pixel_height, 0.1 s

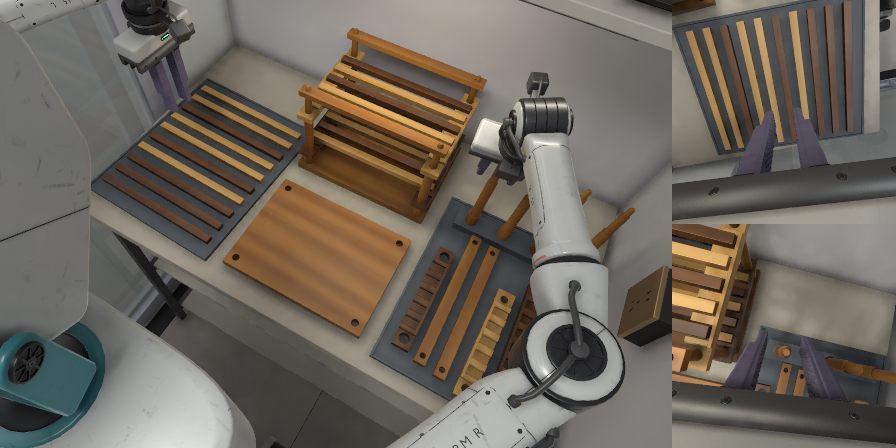R 317 664 507, 17 91 39, 92 0 -40, 45. L -279 657 660, 0 100 0, -54 0 -84, 25. Base. Camera 846, 3 86 51, 100 -4 0

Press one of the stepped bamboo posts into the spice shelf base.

R496171182500500500460 L177098189
